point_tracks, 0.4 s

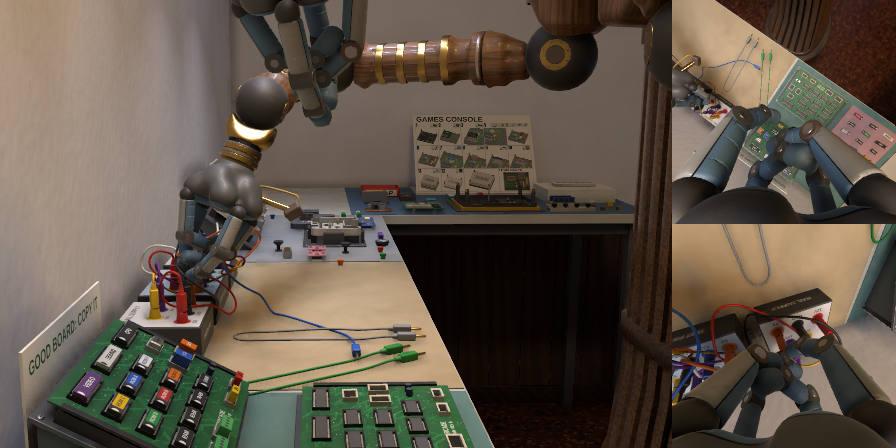R -215 78 1162, -36 93 -9, -73 -34 -59, 0, tips 0 21 148, 10 6 172, 0 -25 105, -11 5 173. L -13 -126 800, 21 86 47, 97 -11 -22, 0, tips 0 -20 150, 20 0 179, 0 25 106, -20 0 179. Base. Camera 383, 0 -98 -18
0: (221.5, 200.5, 1.172)
1: (197.4, 276.7, 1.168)
2: (186.2, 272.7, 1.156)
3: (0.000, 0.021, 0.148)
4: (0.010, 0.006, 0.172)
5: (0.000, -0.025, 0.105)
6: (-0.011, 0.005, 0.173)
10: (295.1, -16.0, 0.743)
11: (331.5, 99.1, 0.798)
12: (312.8, 101.9, 0.802)
13: (0.000, -0.020, 0.150)
14: (0.020, 0.000, 0.179)
15: (0.000, 0.025, 0.106)
16: (-0.020, 0.000, 0.179)
base: (0.000, 0.000, 0.000)

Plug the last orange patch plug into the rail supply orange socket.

0: (218.1, 198.3, 1.169)
1: (195.2, 275.1, 1.165)
2: (183.8, 271.3, 1.154)
3: (0.000, 0.026, 0.144)
4: (-0.009, 0.000, 0.161)
5: (0.000, -0.026, 0.113)
6: (0.009, 0.001, 0.161)
10: (295.8, -16.8, 0.743)
11: (332.1, 98.4, 0.798)
12: (313.4, 101.2, 0.802)
13: (0.000, -0.026, 0.141)
14: (0.020, 0.000, 0.178)
15: (0.000, 0.025, 0.114)
